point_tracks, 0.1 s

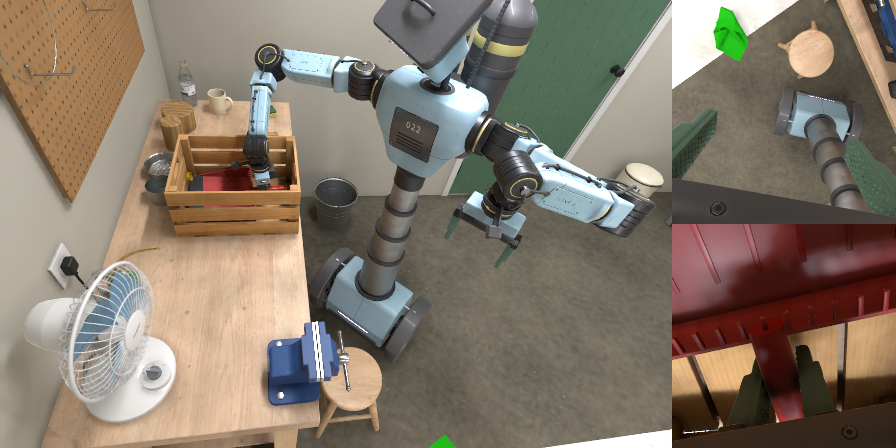R -260 -111 1373, -2 67 74, -24 -72 64, 22. L 307 52 836, -11 68 73, -79 -50 35, 110. Camera 1851, 11 -68 -73
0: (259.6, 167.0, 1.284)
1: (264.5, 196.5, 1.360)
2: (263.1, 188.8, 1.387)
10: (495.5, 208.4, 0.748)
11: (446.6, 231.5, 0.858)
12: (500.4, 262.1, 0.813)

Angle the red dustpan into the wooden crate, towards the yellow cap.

0: (260.4, 161.6, 1.264)
1: (264.0, 189.8, 1.347)
2: (263.3, 186.1, 1.360)
10: (495.5, 208.4, 0.748)
11: (446.7, 231.5, 0.858)
12: (500.5, 262.1, 0.813)
